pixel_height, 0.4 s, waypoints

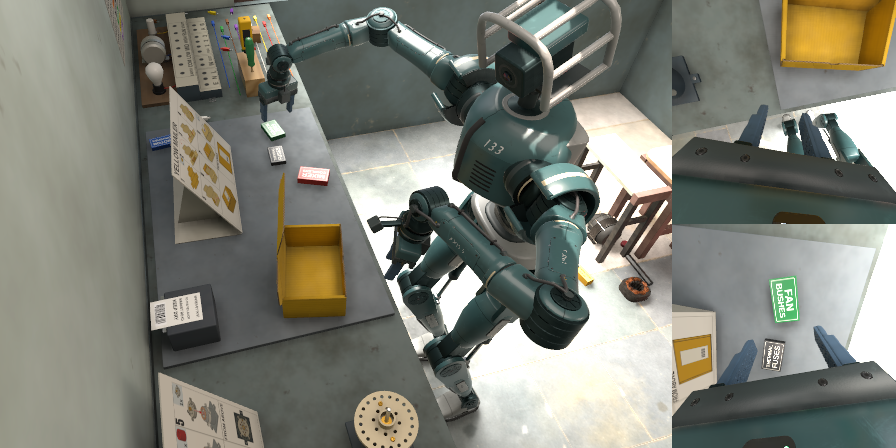R -165 1022 1390, -11 99 13, 82 1 58, 80. L 138 937 728, -25 97 4, 13 -1 99, 44. Base. Camera 1148, 1 74 67, 100 -2 0

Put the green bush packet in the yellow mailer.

R272112091501513500500 L390264211 B500500500
